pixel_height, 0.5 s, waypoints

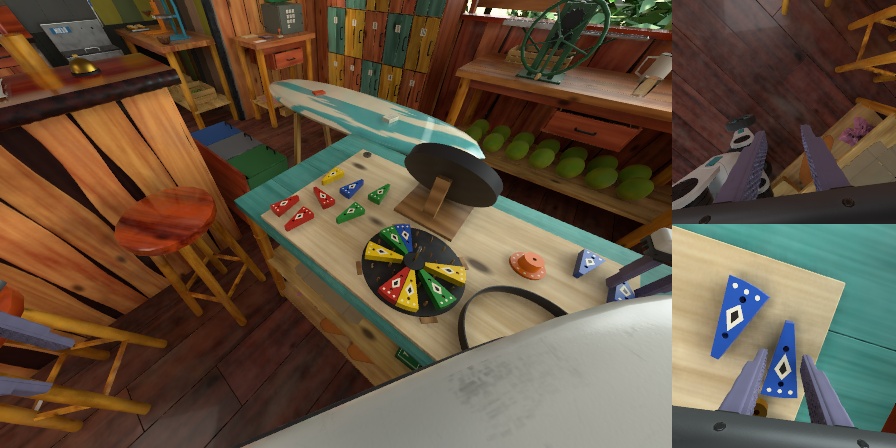R 710 512 244, 0 100 0, 84 0 -55, 44. L -413 373 59, 0 100 0, -19 0 98, 45. Base. Head -18 49. Camera 556, 0 75 66, 100 0 0

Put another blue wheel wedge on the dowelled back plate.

R631284055500500500480 L046364183500498500500 B500500500
